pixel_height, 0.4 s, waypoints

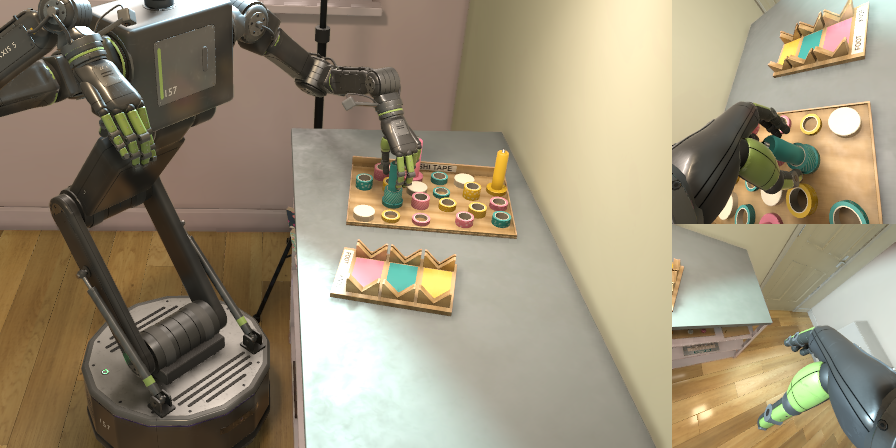R -308 668 1199, 0 100 0, 75 0 -66, 96, tips 15 -12 123, 21 106 124, 4 106 125, -13 107 122, -28 104 102. L 192 999 1692, 1 100 0, -48 1 88, 53, tips 15 -13 124, 24 -80 125, 6 -81 125, -10 -40 66, -22 -39 60. Base. Camera 1081, 3 56 83, 100 -5 0

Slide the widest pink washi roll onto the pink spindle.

R125142412 L395142165500500500501t500500500i500500500m500499500r500500500l500500500
